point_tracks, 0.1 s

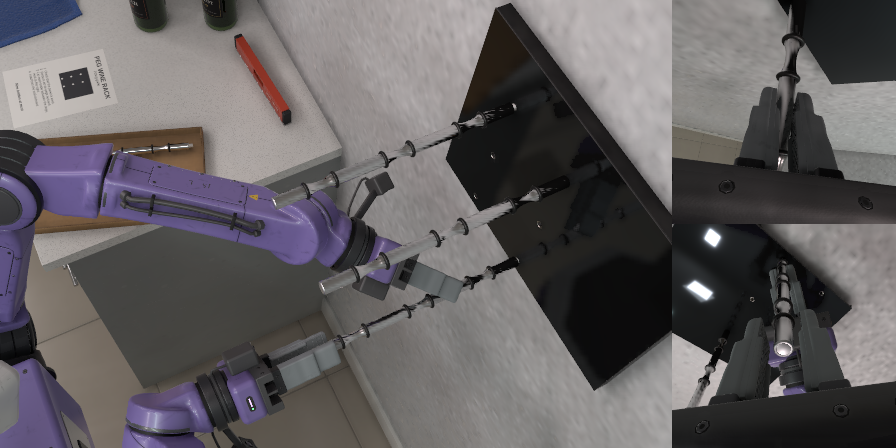R -15 153 959, 89 -37 25, -33 -17 93, 27. L 140 80 1000, 87 38 31, 30 9 -95, 14. Camera 2269, 5 -45 -89
0: (230.6, 391.8, 0.929)
1: (328.5, 355.7, 0.937)
2: (316.2, 343.4, 0.981)
10: (363.8, 251.6, 0.963)
11: (451.4, 288.8, 0.984)
12: (439.9, 284.4, 1.016)

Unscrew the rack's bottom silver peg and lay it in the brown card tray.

0: (230.9, 392.3, 0.929)
1: (331.0, 364.4, 0.945)
2: (314.0, 334.9, 0.973)
10: (363.7, 252.0, 0.963)
11: (450.9, 289.2, 0.985)
12: (439.6, 284.9, 1.016)
